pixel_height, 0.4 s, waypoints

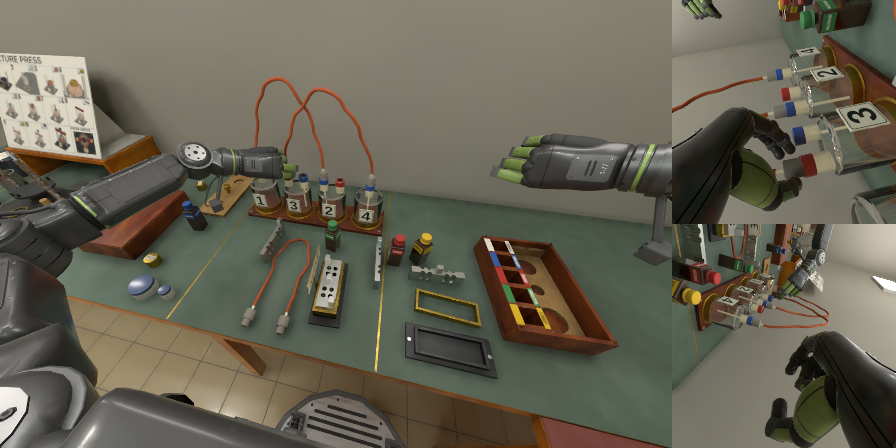R 325 224 366, 0 44 90, -100 -3 1, 17, tips 17 24 106, 17 70 108, 7 43 74, -10 40 66, -22 39 59. L -144 342 558, 32 49 81, -95 12 30, 27, tips 15 -25 124, 24 -66 126, 7 -68 126, -10 -43 56, -22 -41 51. Base. Head 13 45. Camera 509, 0 71 71, 100 0 0

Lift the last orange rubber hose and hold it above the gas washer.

R510169286500500500501t500500500i500500500m500500500r500500499l500500500 L279171176493488492528t500514500i500485500m499487500r500502506l501502507 B500500500 E499500
